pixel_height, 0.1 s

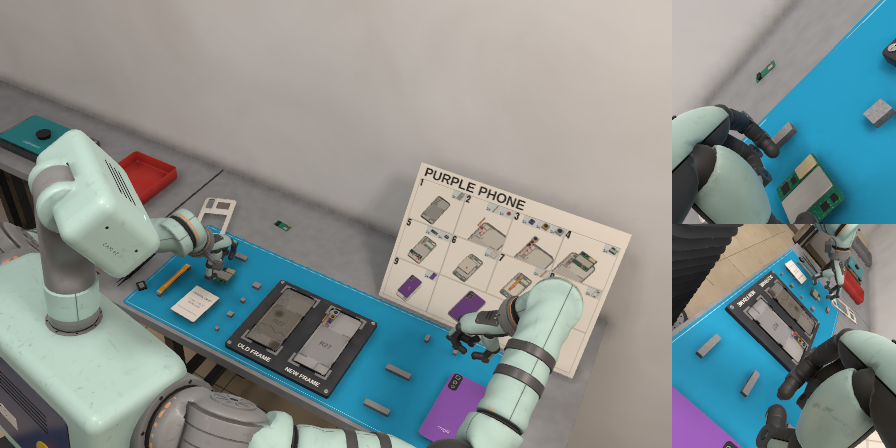R 261 883 693, 0 100 0, -85 0 53, 1, tips 15 29 91, 15 50 92, 6 36 62. L -200 1025 1020, 1 100 0, -43 0 -90, 33, tips 13 -8 93, 13 -71 93, 5 -36 63. Base. Camera 1053, 3 66 75, 100 -4 0

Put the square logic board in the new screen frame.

R468354170500500500501t499500500i500500500m500500500 L221270021500498501500t500499500i500500499m500500500 B500500500
